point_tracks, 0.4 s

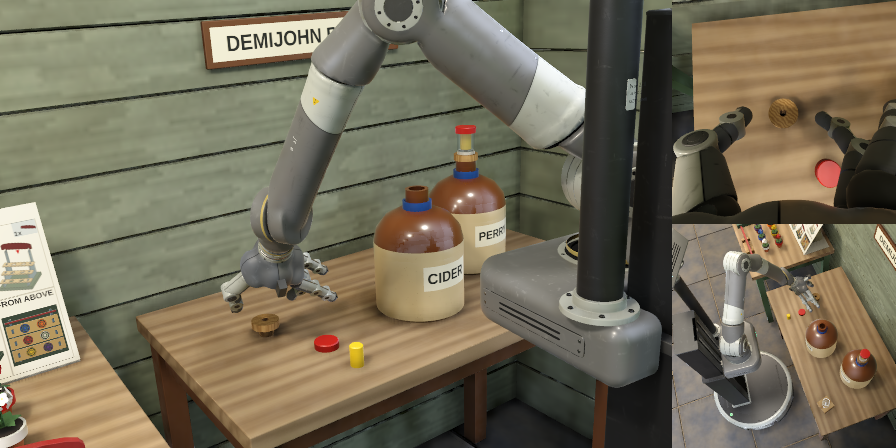R -136 142 1315, -18 56 81, 93 -16 32, 87, tips 0 -56 176, 30 125 157, 0 54 178, -30 124 157. Camera 612, -6 -95 -30
0: (270.9, 265.0, 1.218)
1: (237.2, 302.6, 1.297)
2: (291.0, 291.6, 1.332)
3: (0.000, -0.056, 0.176)
4: (0.030, 0.125, 0.157)
5: (0.000, 0.054, 0.178)
6: (-0.030, 0.124, 0.157)

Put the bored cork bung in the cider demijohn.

0: (270.9, 268.0, 1.223)
1: (239.4, 305.0, 1.303)
2: (289.2, 294.7, 1.335)
3: (0.000, -0.052, 0.176)
5: (0.000, 0.050, 0.178)
